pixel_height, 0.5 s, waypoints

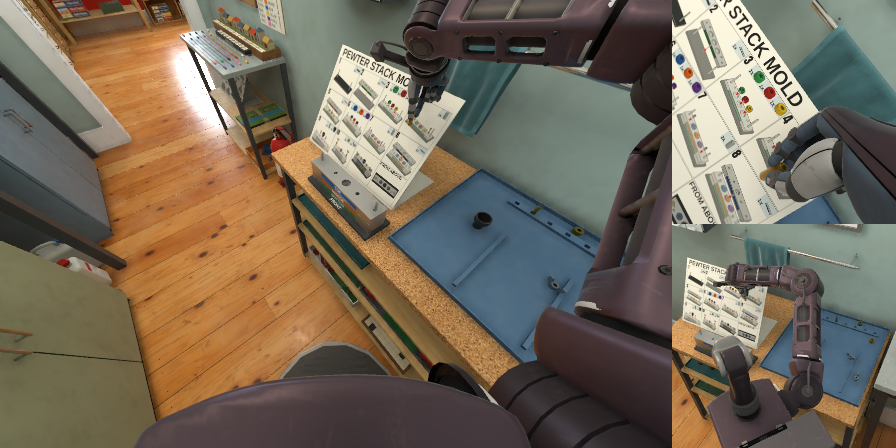R 170 267 487, 1 100 2, 50 -3 87, 2, tips 13 31 104, 20 46 105, 5 46 105, -9 36 48, -18 35 44. Base. Camera 507, 0 82 57, 100 0 0

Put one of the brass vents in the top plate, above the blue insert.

R346151139502491500498t500506498i499497499m500496498r500500500l500500500 B500500500
